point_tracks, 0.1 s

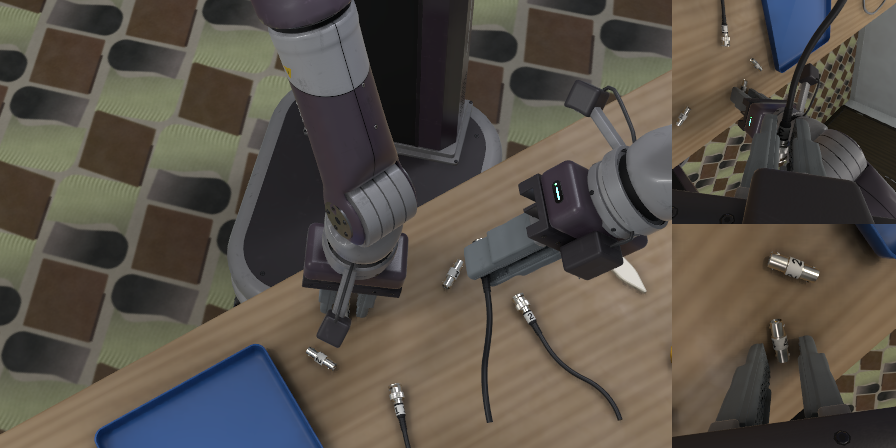R 10 77 1157, -9 44 89, -99 -11 -4, 26. L 127 32 934, -68 40 61, -73 -28 -63, 13. Camera 1079, -5 -46 -89
0: (356.5, 249.3, 1.050)
1: (366.5, 300.3, 1.158)
2: (322.0, 295.3, 1.156)
10: (607.6, 202.5, 0.861)
11: (475.0, 256.4, 0.924)
12: (500.3, 266.5, 0.944)

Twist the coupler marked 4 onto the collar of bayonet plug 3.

0: (356.2, 250.9, 1.052)
1: (366.4, 301.7, 1.160)
2: (321.6, 296.7, 1.158)
10: (607.6, 203.3, 0.861)
11: (480.0, 259.1, 0.928)
12: (495.5, 265.2, 0.940)
